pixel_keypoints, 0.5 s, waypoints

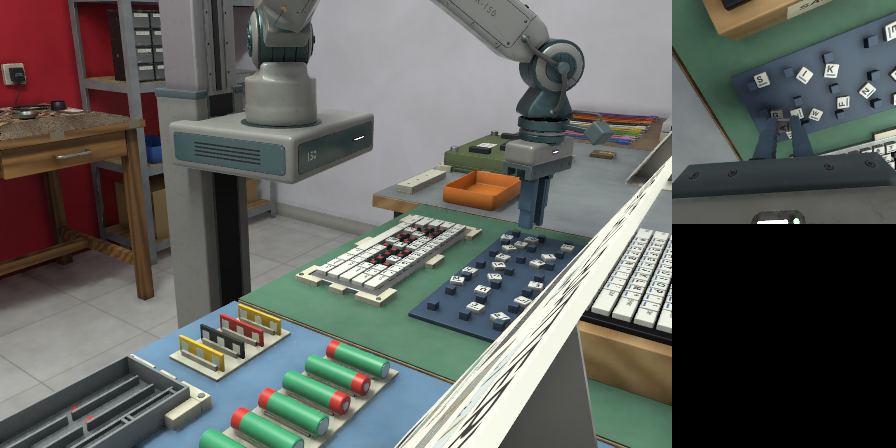R 295 -8 858, -1 94 34, -76 21 -61, 16. Base. Camera 324, 1 -94 -33

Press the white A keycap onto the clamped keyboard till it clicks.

R639366531642482514622479546 B500500500
